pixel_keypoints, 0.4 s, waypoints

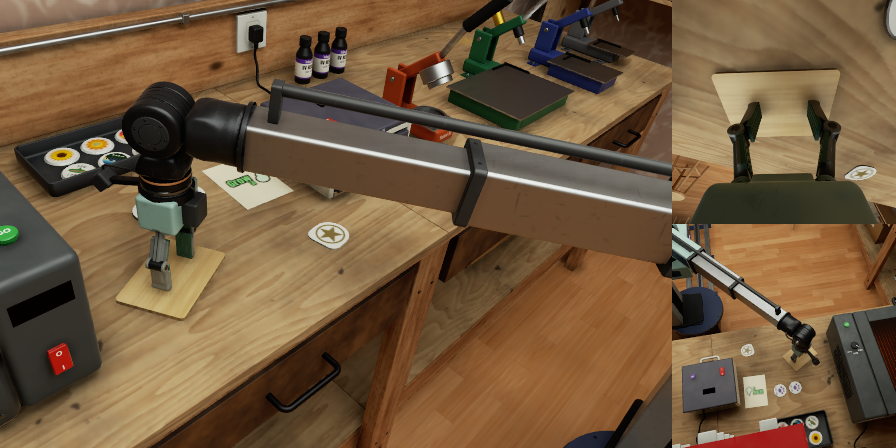R -228 58 790, -11 78 61, 24 -58 78, 60. Camera 570, 11 -78 -61

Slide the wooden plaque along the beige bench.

R340462498334594497356539498
